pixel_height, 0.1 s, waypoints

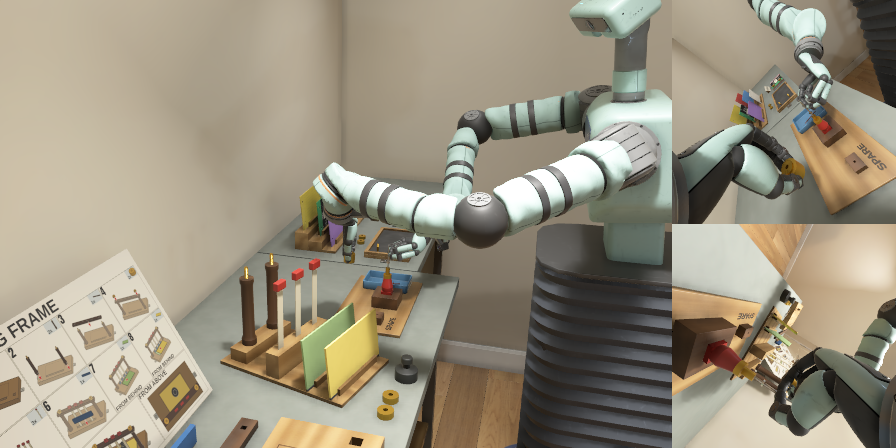R 117 561 1387, -94 33 4, -4 0 -100, 0, tips 15 32 90, 17 43 91, 6 37 55. L 28 525 1292, 0 100 0, -13 0 -99, 16, tips 13 -25 105, 17 -55 106, 3 -53 105. Base. Camera 695, 0 33 94, 100 0 0

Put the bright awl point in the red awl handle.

R386255129500500500501t501504498i500498498m500500500 L348253171500500500485t502486496i500512496m500501499 B501501499
